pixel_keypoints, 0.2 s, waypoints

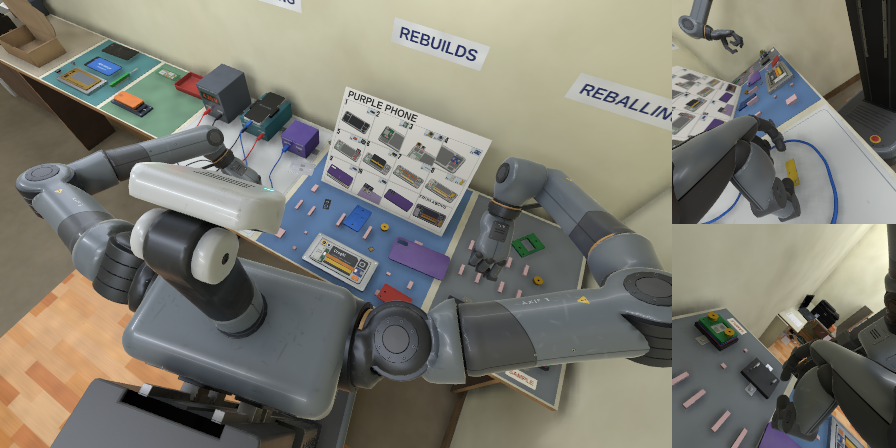R 348 94 770, -2 53 85, -34 79 -51, 9, tips 17 28 108, 26 64 109, 6 44 75, -13 40 66. L -272 -80 1018, -1 53 85, -92 -33 19, 23, tips 17 -19 108, 26 -74 109, 6 -44 75, -13 -40 66. Base. Camera 843, 1 -52 -85

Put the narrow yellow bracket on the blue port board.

R670521500646552498646564503t500500500i500500500m500500500r500500500 L404424503406457503420465502t500500500i500500500m500500500r500500499 B500500501
